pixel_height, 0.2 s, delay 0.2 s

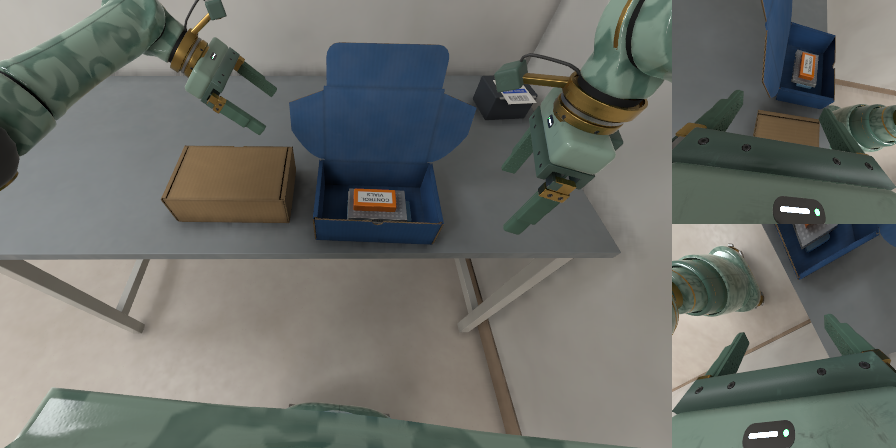R 244 310 264, -10 99 -1, 30 4 95, 106. L -134 332 488, 75 66 -4, -5 -1 -100, 107. Base. Camera 544, 0 83 56, 100 0 0

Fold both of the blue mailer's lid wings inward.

R526115276505486510499 L267108206500500500500 B500500500
